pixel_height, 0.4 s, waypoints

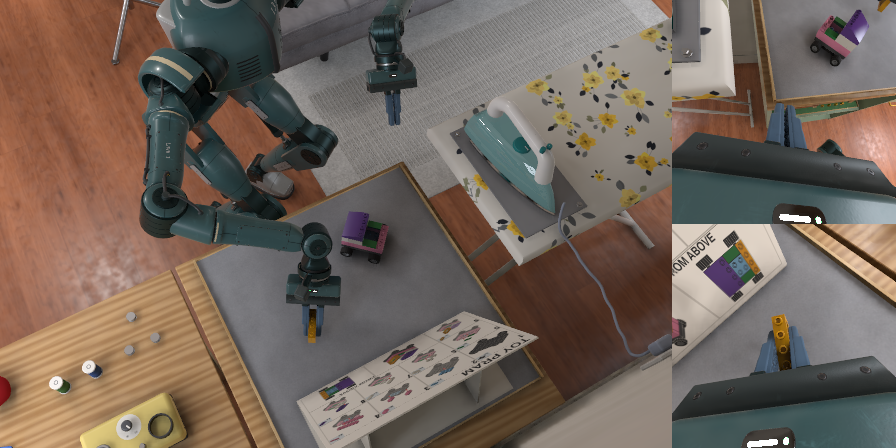R -34 1333 396, -3 75 -66, -100 0 5, 15. L 154 1260 886, 12 73 -68, -99 1 -16, 3. Base. Camera 1391, 1 90 44, 100 -1 0

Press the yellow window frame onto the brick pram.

R326314103500471500485 L382149140486495497504 B500500500
